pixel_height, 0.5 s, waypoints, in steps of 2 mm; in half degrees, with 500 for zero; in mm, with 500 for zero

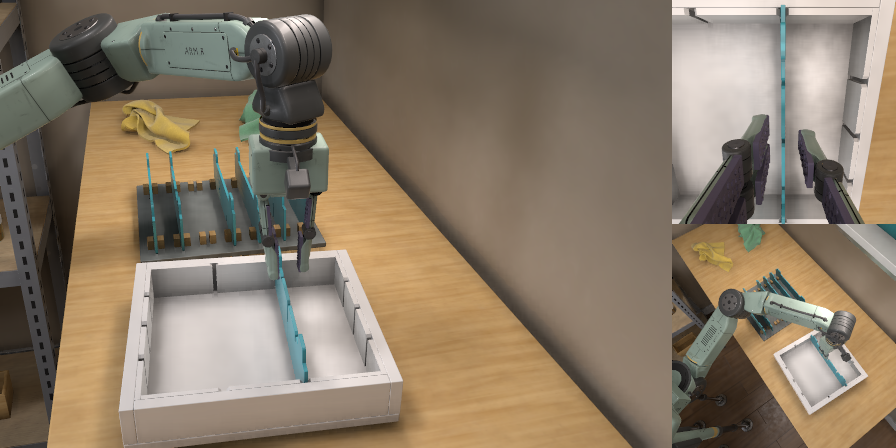R -43 404 708, 0 100 0, 98 0 19, 24. Camera 1379, 2 45 89, 100 -4 0

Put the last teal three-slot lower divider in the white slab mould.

R288200497501497500500
